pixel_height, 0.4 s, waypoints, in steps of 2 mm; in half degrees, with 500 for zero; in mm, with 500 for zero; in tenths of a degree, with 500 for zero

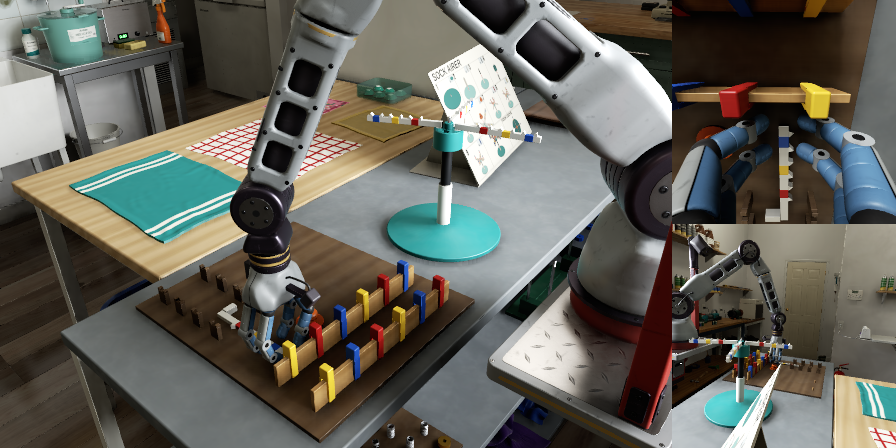R -112 608 706, 0 100 0, -65 0 -76, 29, tips 18 -22 146, 18 22 147, -18 21 146, -18 -21 147. Base. Camera 1499, -2 49 87, 100 4 0

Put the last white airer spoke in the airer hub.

R257322453500498500499t500500500i500500500m500501500r500500500 B500500500
